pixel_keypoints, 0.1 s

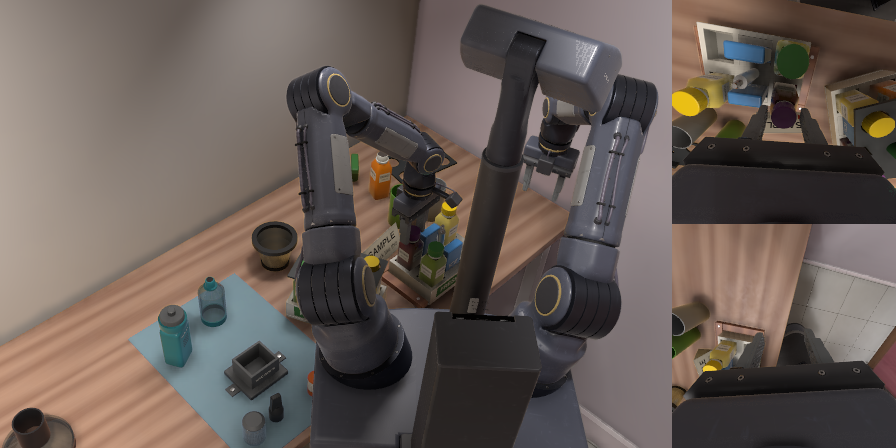R 465 -78 1759, -3 73 68, 88 35 -33, 58. L 171 18 1731, -3 73 68, -68 49 -55, 46. Base. Camera 2092, 4 -73 -68

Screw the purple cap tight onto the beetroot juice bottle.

R714385500 L580450500571525497578496503 B500500500
